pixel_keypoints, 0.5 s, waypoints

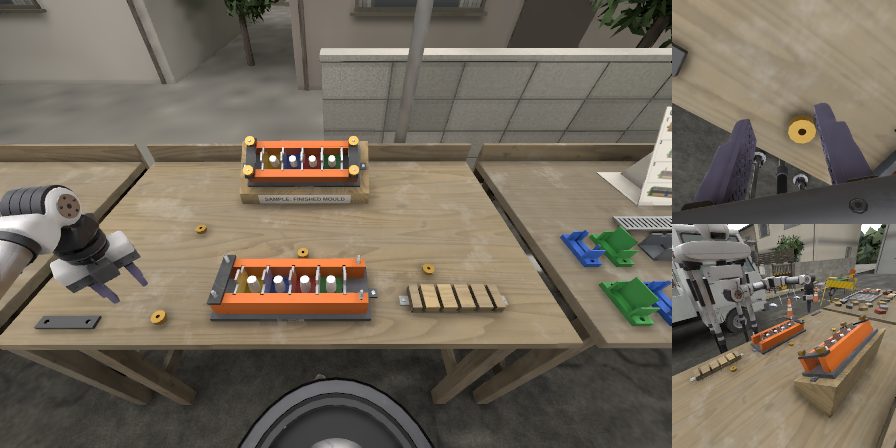R -438 135 554, 1 71 70, 69 -52 51, 44. Base. Head 0 45. Camera 576, 0 -71 -71

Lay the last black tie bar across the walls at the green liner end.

R170569485206642474233599498 B500500500
